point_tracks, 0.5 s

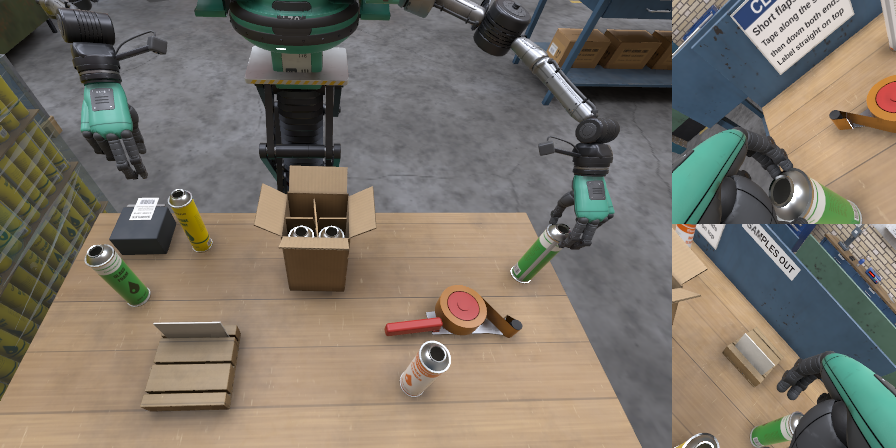R -376 -123 642, -5 63 77, 27 75 -60, 57, tips 15 11 124, 23 83 126, 7 82 125, -10 40 66, -21 39 60. L 507 18 757, -3 62 78, -5 -78 62, 47, tips 15 -15 124, 24 -78 126, 7 -78 125, -10 -40 64, -21 -39 58. Base. Camera 784, 3 -62 -78
0: (108.6, 101.6, 0.549)
1: (140.0, 146.3, 0.665)
2: (136.5, 172.2, 0.619)
3: (0.015, 0.011, 0.124)
4: (0.023, 0.083, 0.126)
5: (0.007, 0.082, 0.125)
6: (-0.010, 0.040, 0.066)
7: (-0.021, 0.039, 0.060)
10: (593.3, 194.0, 0.664)
11: (553.0, 219.2, 0.778)
12: (567.0, 243.0, 0.736)
13: (0.015, -0.015, 0.124)
14: (0.024, -0.078, 0.126)
15: (0.007, -0.078, 0.125)
16: (-0.010, -0.040, 0.064)
17: (-0.021, -0.039, 0.058)
base: (0.000, 0.000, 0.000)

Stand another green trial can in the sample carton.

0: (108.6, 101.6, 0.549)
1: (139.9, 146.4, 0.665)
2: (136.5, 172.2, 0.619)
5: (0.006, 0.083, 0.125)
7: (-0.021, 0.039, 0.059)
10: (599.6, 186.1, 0.647)
11: (559.1, 215.6, 0.757)
12: (570.2, 234.2, 0.724)
13: (0.017, -0.030, 0.122)
14: (0.023, -0.070, 0.125)
15: (0.007, -0.068, 0.123)
16: (-0.010, -0.040, 0.059)
17: (-0.021, -0.040, 0.054)
